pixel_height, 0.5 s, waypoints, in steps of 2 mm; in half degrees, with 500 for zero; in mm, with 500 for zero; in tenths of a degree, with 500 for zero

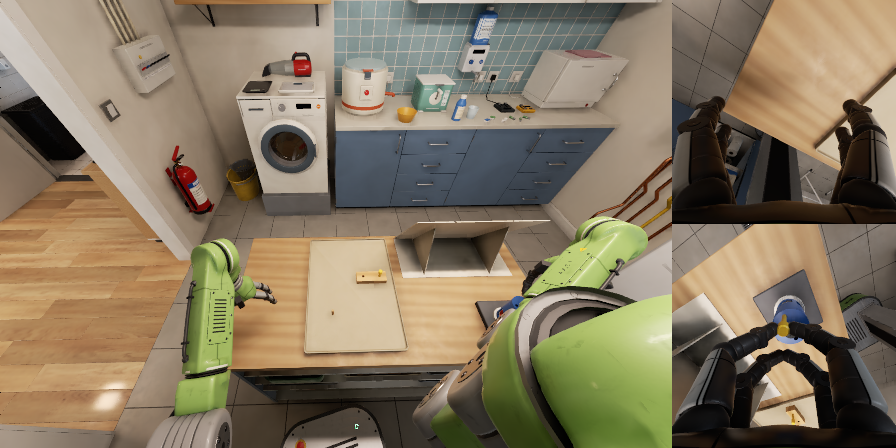R 553 623 308, 2 100 2, -40 2 -91, 8, tips 18 -12 146, 18 12 146, -18 4 146, -18 -6 146. L -258 673 289, 0 100 0, 83 0 55, 126, tips 18 74 147, 18 -74 147, -18 -74 147, -18 74 147. Base. Camera 1652, 0 73 68, 100 0 0

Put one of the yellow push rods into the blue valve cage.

R531295510500500500492t500516492i500477488m500476486r500523487 L246308490500500500500 B500500500
